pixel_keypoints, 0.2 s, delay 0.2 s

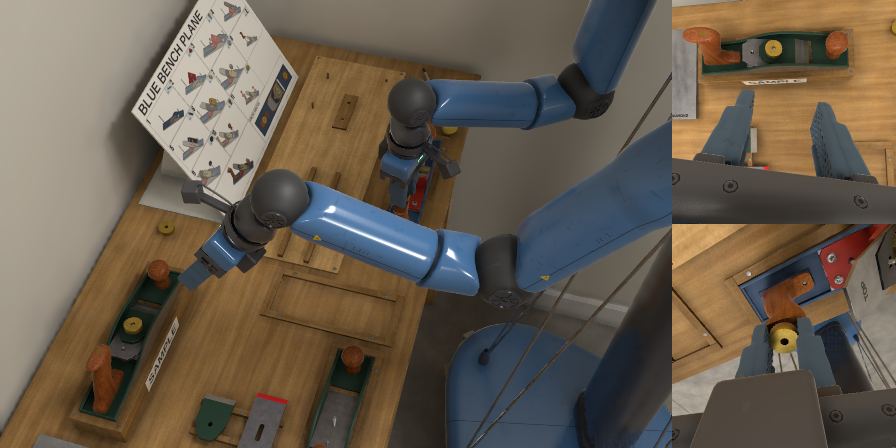R 118 -54 1475, 0 60 80, 52 -68 51, 24. L -198 63 1227, -56 43 71, 43 -58 70, 50. Base. Camera 1269, 0 -60 -80

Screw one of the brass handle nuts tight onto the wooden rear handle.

R570383501554453508576452493 L404511500 B500500500
